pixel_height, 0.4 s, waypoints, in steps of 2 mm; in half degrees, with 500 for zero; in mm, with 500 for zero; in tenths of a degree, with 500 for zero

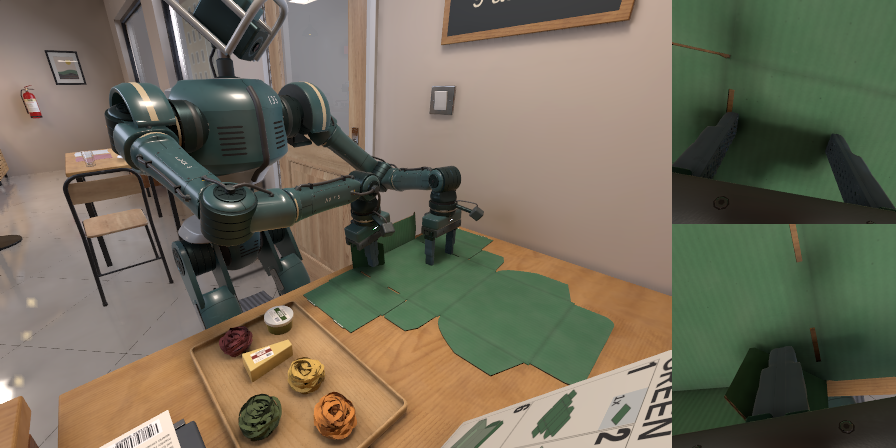R 85 402 692, 15 98 12, -75 19 -63, 0. L 272 420 748, 4 100 -4, -77 0 -63, 80. Base. Camera 1235, -1 40 92, 100 2 0

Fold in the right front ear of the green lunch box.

R363276416482502502501 L437258401502501501501 B500500500
